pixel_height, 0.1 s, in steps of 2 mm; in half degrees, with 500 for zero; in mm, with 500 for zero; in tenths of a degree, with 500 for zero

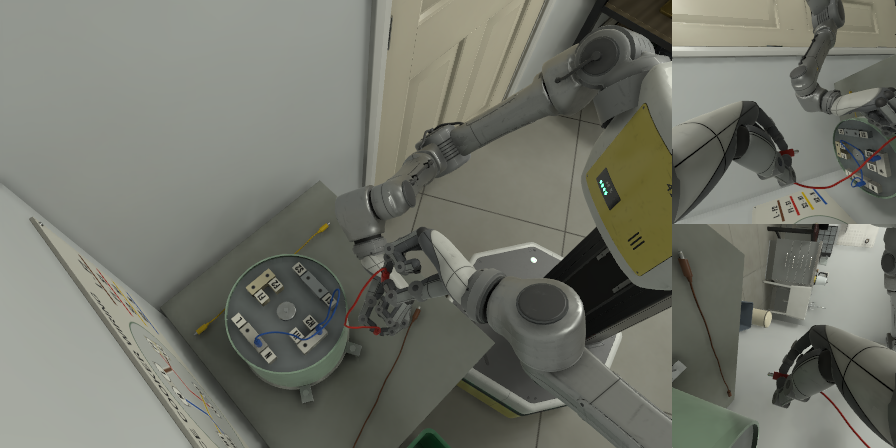R 58 908 223, -35 49 -80, 92 0 -40, 0, tips 18 40 122, 21 61 124, 7 48 69, -10 45 61. L 54 651 240, -81 59 -3, 4 0 -100, 1, tips 18 -38 122, 19 -61 124, 7 -48 72, -11 -45 64. Base. Camera 1820, -2 90 45, 100 2 0

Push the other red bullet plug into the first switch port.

R372317479498501499500t501513495i501487493m500500500r499502499 L355270579500498500499t500496499i501503498m500500500r500500500 B500500500
